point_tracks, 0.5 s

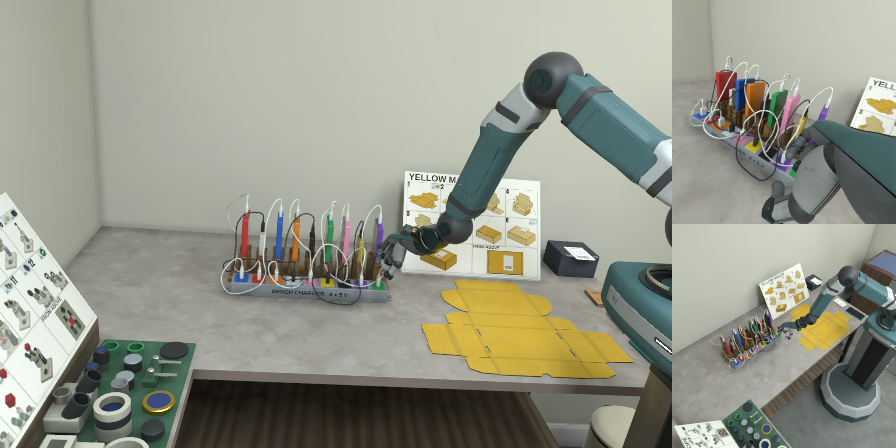R 102 111 1343, -57 78 26, -19 -43 88, 22, tips 16 21 106, 16 73 108, 6 43 74. Base. Camera 707, 10 -93 -37
0: (407.6, 230.4, 1.311)
1: (379.9, 274.0, 1.324)
2: (375.3, 265.2, 1.361)
3: (0.016, 0.021, 0.106)
4: (0.016, 0.073, 0.108)
5: (0.006, 0.043, 0.074)
base: (0.000, 0.000, 0.000)

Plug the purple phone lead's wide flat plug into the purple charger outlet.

0: (409.5, 231.5, 1.289)
1: (381.7, 276.3, 1.299)
2: (376.4, 267.0, 1.337)
3: (0.016, 0.020, 0.106)
